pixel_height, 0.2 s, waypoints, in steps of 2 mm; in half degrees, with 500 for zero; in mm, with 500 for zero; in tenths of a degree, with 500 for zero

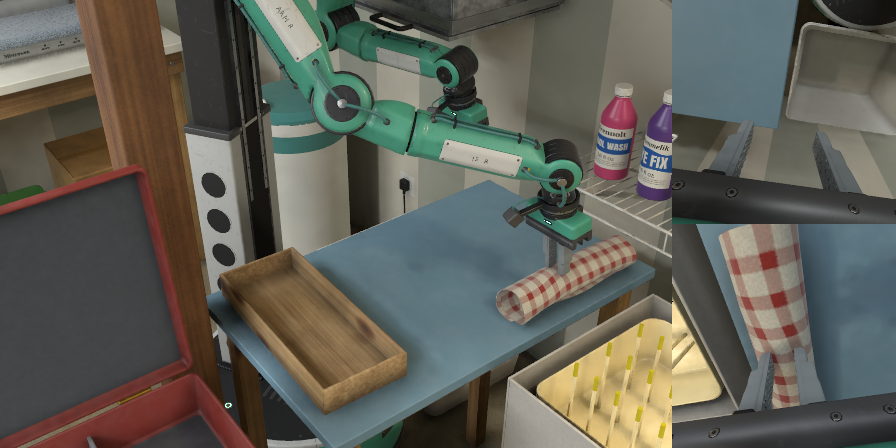R 362 817 1142, 11 99 7, -54 0 84, 21. L 263 796 1565, 18 98 8, -53 3 84, 60. Base. Camera 1690, -2 53 85, 100 5 0

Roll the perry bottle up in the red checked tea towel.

R558268433501500501497 L468149447 B500500500
